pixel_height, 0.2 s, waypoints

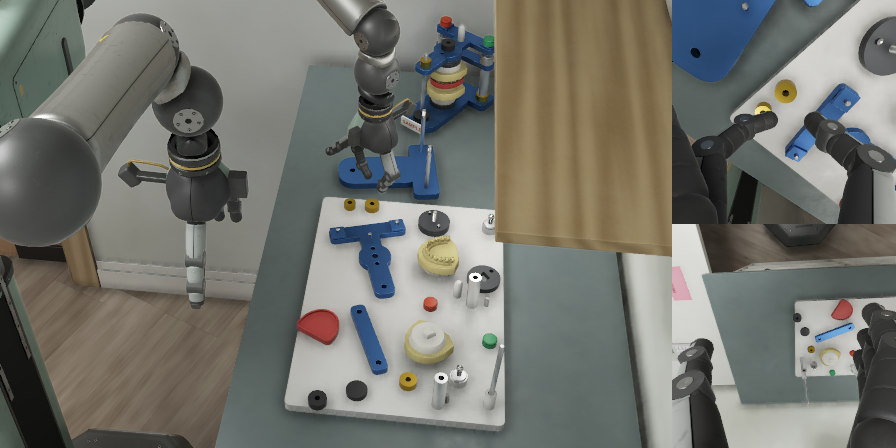R -163 844 822, 0 100 0, 9 0 100, 126, tips 0 -75 145, 23 74 147, 0 74 147, -23 74 147. L 64 1130 1289, -1 100 0, 61 1 -80, 23, tips 0 28 144, 23 -99 132, 0 -13 142, -23 -99 132. Base. Camera 1223, 0 70 72, 100 0 0

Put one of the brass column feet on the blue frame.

R207250379 L372176093500500500516t500503501i500496496m500486504r500496496 B500500500
